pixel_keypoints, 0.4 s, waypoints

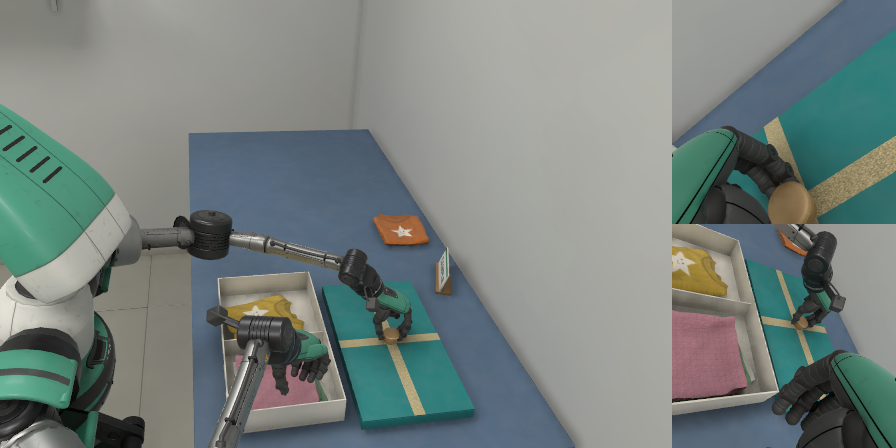R -77 270 1036, -6 85 53, 46 -44 77, 28, tips 15 25 124, 21 68 125, 4 68 125, -12 68 122, -27 70 110. L 131 260 1408, -6 85 52, -97 7 -22, 23, tips 15 -24 124, 24 -64 126, 5 -60 125, -10 -41 56, -22 -41 51. Base. Camera 990, 7 -85 -52

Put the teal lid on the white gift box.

R456652500449743502461718498t500500500i500500500m500500500r500500500l500499500 L561591491549652492561651490t503471491i497518494m500513494r500499499l500499500 B500500500
